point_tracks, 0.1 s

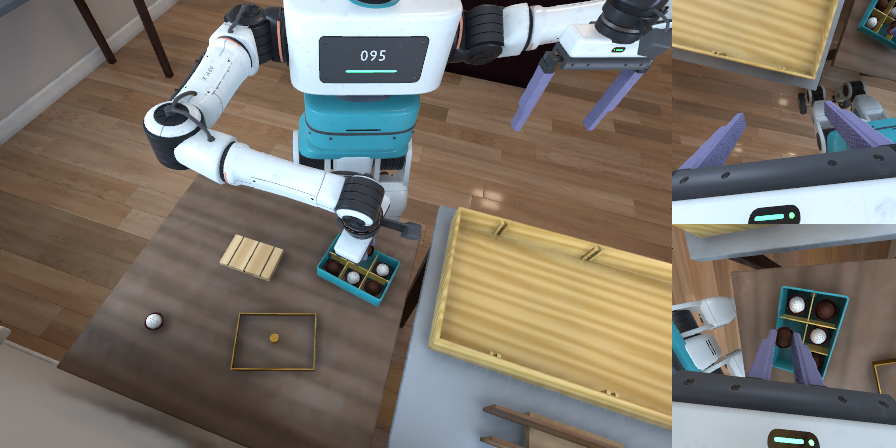R 64 51 756, 11 33 94, -47 85 -24, 25. L 403 -189 645, -2 55 84, -100 2 -4, 128. Base. Camera 735, 2 -55 -84
0: (362.5, 229.4, 0.643)
1: (369.1, 237.8, 0.761)
2: (359.7, 255.7, 0.750)
10: (595.8, 59.6, 0.545)
11: (514.5, 121.1, 0.642)
12: (592.5, 120.3, 0.648)
base: (0.000, 0.000, 0.000)

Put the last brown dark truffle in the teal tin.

0: (362.6, 230.1, 0.644)
1: (368.9, 238.8, 0.762)
2: (360.1, 255.9, 0.752)
10: (595.9, 59.6, 0.545)
11: (514.6, 121.0, 0.642)
12: (592.5, 120.3, 0.649)
